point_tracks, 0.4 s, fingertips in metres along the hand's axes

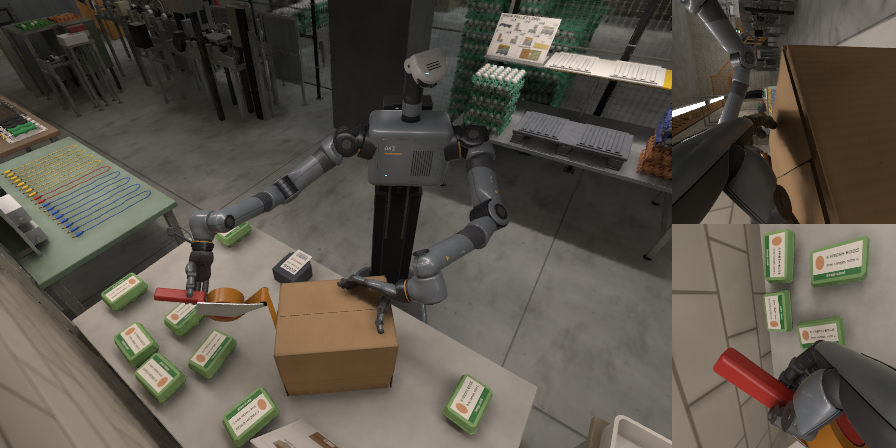R -414 206 990, 14 72 -68, -25 69 68, 16, tips 18 31 123, 25 63 124, 6 64 125, -14 66 120. L 67 246 995, -66 73 15, 55 61 -57, 96, tips 17 37 106, 32 -130 106, 6 -131 108, -21 -131 104. Base. Camera 1154, -4 -73 -68
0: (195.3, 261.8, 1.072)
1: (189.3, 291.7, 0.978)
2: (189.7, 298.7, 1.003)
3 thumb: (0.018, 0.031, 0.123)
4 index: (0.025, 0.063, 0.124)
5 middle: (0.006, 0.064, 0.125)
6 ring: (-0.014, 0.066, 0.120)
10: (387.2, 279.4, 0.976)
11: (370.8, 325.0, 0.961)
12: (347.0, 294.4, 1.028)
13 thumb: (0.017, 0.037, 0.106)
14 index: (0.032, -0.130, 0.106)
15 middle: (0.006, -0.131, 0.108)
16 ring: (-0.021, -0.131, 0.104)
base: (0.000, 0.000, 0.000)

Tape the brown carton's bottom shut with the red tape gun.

0: (195.0, 260.9, 1.080)
1: (189.2, 292.1, 0.991)
2: (189.4, 296.2, 1.005)
3 thumb: (0.025, 0.056, 0.114)
4 index: (0.024, 0.048, 0.119)
5 middle: (0.006, 0.054, 0.121)
6 ring: (-0.015, 0.062, 0.119)
10: (387.1, 283.7, 0.985)
11: (371.4, 329.2, 0.970)
12: (347.4, 298.8, 1.036)
13 thumb: (0.028, 0.038, 0.106)
14 index: (0.031, -0.123, 0.111)
16 ring: (-0.020, -0.131, 0.104)
